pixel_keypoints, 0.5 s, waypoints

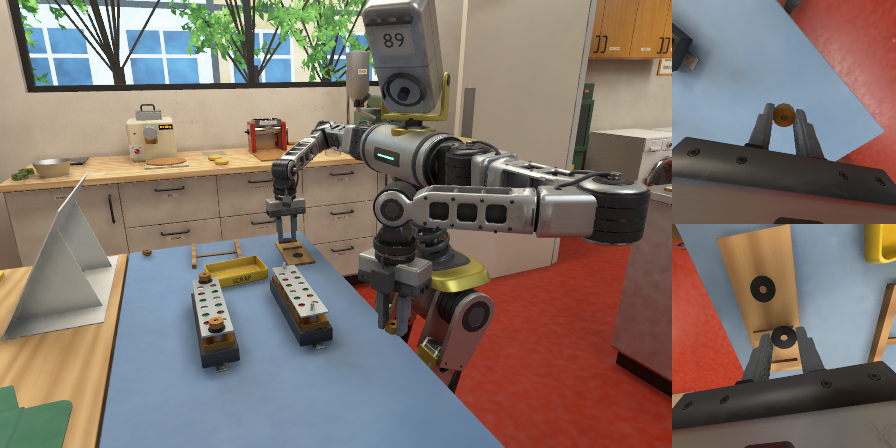R -150 39 1367, 1 95 31, -92 13 -37, 31. L 95 167 747, 1 95 31, 78 19 -60, 25. Base. Camera 513, -1 -95 -31

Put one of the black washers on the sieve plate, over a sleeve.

R441444413450505413436507418 L557549500560650510550645490
